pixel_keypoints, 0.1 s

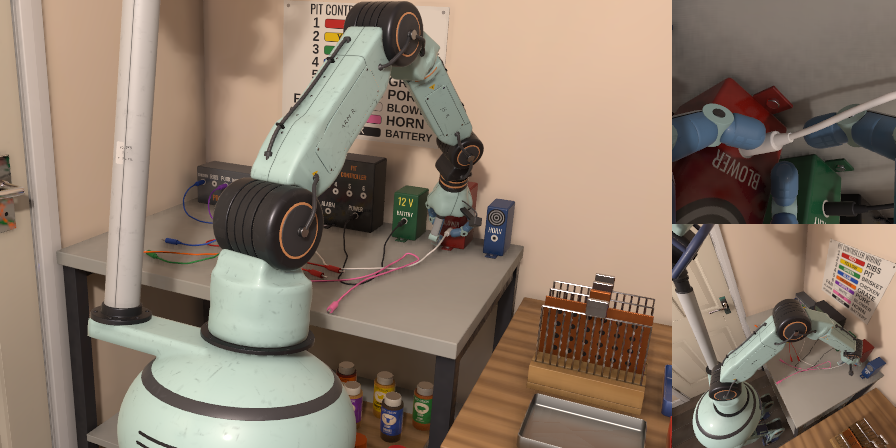R 240 25 1595, -2 73 69, -100 -4 1, 27, tips 0 -21 132, 19 11 133, -19 11 132. Base. Camera 529, 4 -95 -30

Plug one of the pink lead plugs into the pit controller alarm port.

R609441487610503487592501487t500500500i500500500m500500500
